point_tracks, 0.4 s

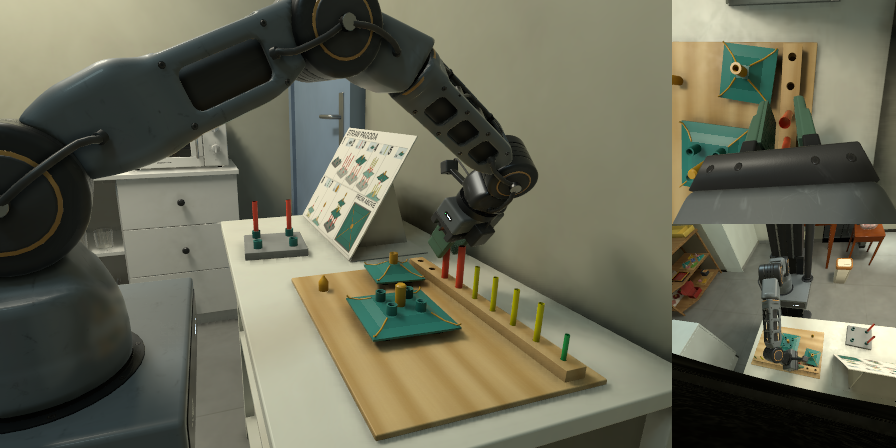R 195 36 744, -28 63 72, 88 -14 46, 26. Base. Camera 320, 0 -96 -27
0: (480.4, 197.8, 0.657)
1: (434.6, 245.2, 0.733)
2: (454.0, 241.1, 0.755)
base: (0.000, 0.000, 0.000)

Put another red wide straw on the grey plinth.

0: (480.3, 197.7, 0.657)
1: (440.2, 244.0, 0.739)
2: (448.6, 242.2, 0.749)
